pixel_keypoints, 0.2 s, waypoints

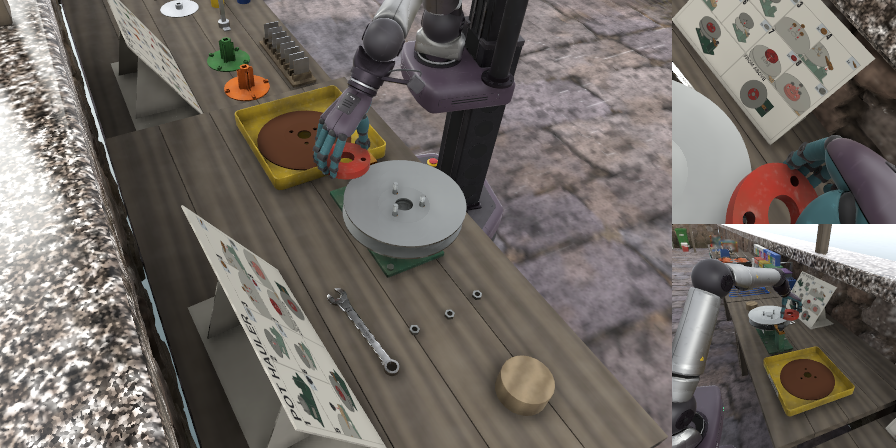R 23 -132 1099, -1 68 73, -66 55 -52, 91, tips 15 -8 124, 21 97 125, 3 98 125, -12 95 122, -28 92 108. Base. Camera 1674, 1 -68 -73

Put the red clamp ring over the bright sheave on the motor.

R568357460575413461548452464t500540502i499480501m501484499r500497500l500500500 B500500500
